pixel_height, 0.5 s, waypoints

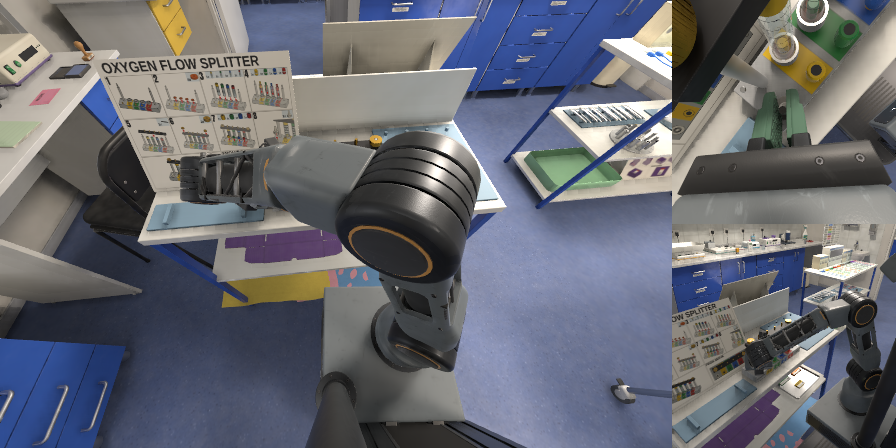R -145 426 352, 39 76 52, 80 0 -60, 9. Base. Camera 495, 0 86 52, 100 0 0

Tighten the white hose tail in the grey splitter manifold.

R275189068501598501491 B500500500
